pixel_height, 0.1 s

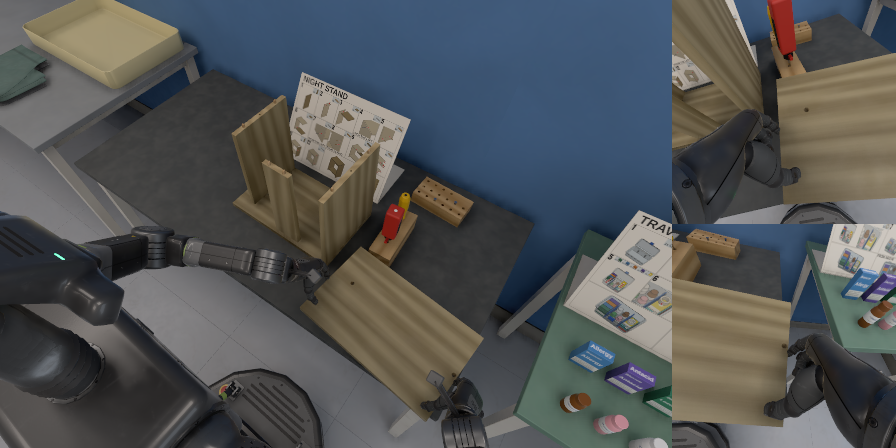R 242 941 174, -31 93 21, 83 16 53, 56, tips 15 -1 124, 13 97 125, 6 43 74, -10 40 66, -21 39 60. L -40 943 431, 24 93 -29, -44 -16 -88, 40, tips 16 -15 125, 11 -95 125, 6 -44 66, -10 -42 58, -21 -41 53. Base. Camera 1050, 0 83 56, 100 0 0

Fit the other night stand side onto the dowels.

R441383173507495504485i510485503m500500500l500500500 L321282172497505493504t499509500i504507502m500500499r500500500l500499499 B500500500
